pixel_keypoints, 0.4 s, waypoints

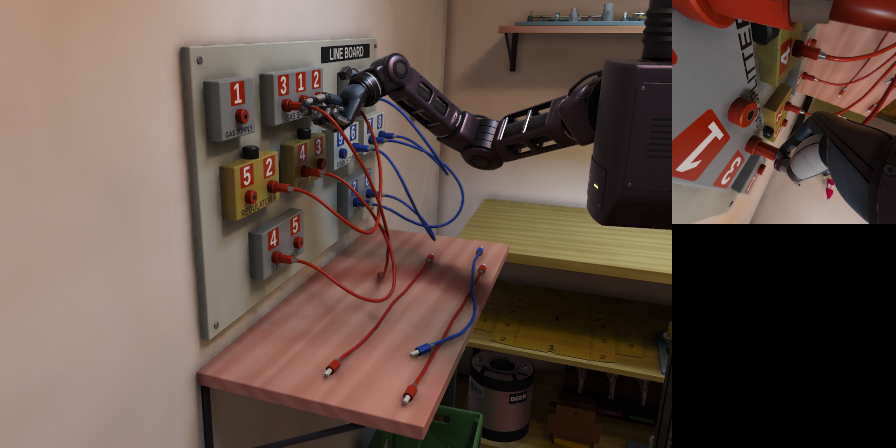R -53 -205 1104, -76 -6 -65, -14 99 8, 0, tips 10 34 103, 14 43 105, 6 38 53, -9 35 48, -18 35 43. Base. Camera 547, 0 -95 -30

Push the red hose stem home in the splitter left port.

R520342502471317502469334502t506524488i506473485m500500500r500500500l500500500 B499500500
